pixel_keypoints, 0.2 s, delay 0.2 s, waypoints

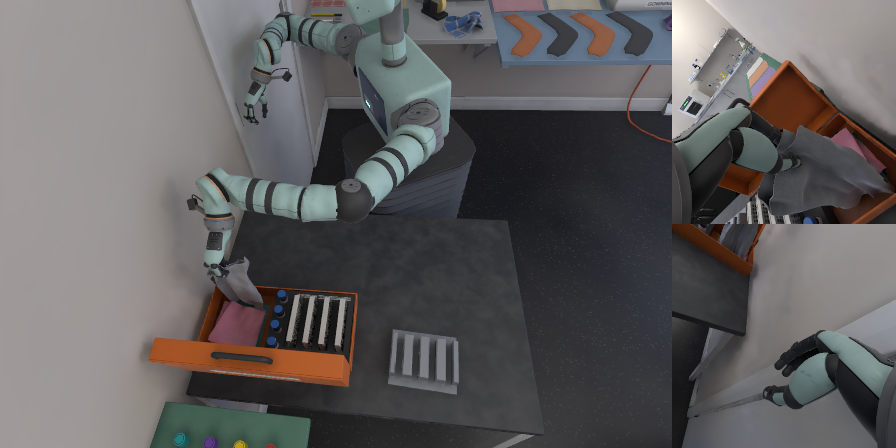R -249 -346 1257, 8 59 81, -67 63 -39, 24, tips 13 21 105, 18 57 105, 4 58 105. L -264 110 902, 8 63 77, 11 -77 62, 0, tips 14 -30 106, 18 -42 105, 5 -39 106. Base. Camera 1010, -8 -59 -80

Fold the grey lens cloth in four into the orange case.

R414293501429334502417347499t500500500i500500500m500501500 L366540494384578494382589494t502475490i498514494m499508495 B500500499
